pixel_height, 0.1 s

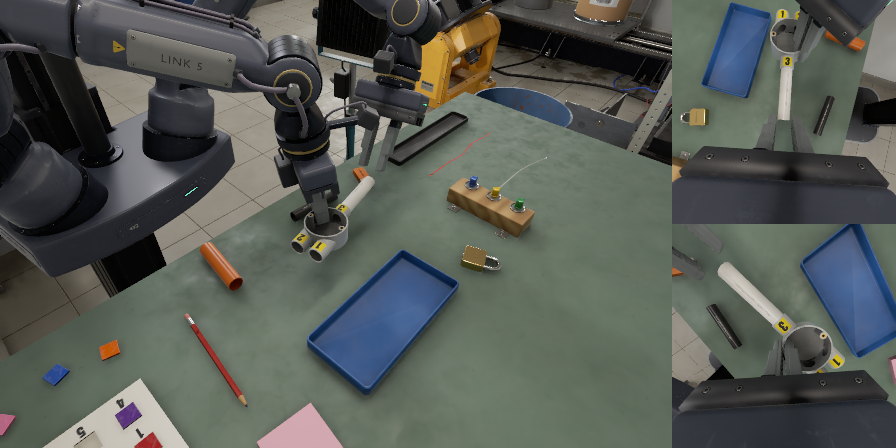R -22 420 481, 13 99 4, 31 0 -95, 4. L 64 392 580, -25 87 -43, -85 1 52, 21. Camera 521, 0 68 74, 100 0 0

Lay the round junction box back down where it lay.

R320212102500500500496 L370160134500501501525
